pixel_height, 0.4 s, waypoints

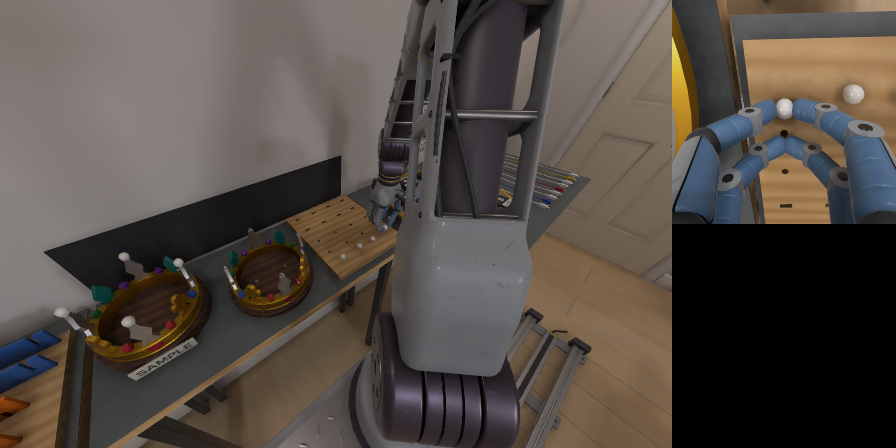R 144 462 547, 0 100 0, -79 0 -61, 11, tips 18 -12 146, 18 14 146, -18 6 146, -18 -5 146. Camera 487, 0 65 76, 100 0 0

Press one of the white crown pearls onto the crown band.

R373208089500500500489t500511495i500485494m500485492r500516492
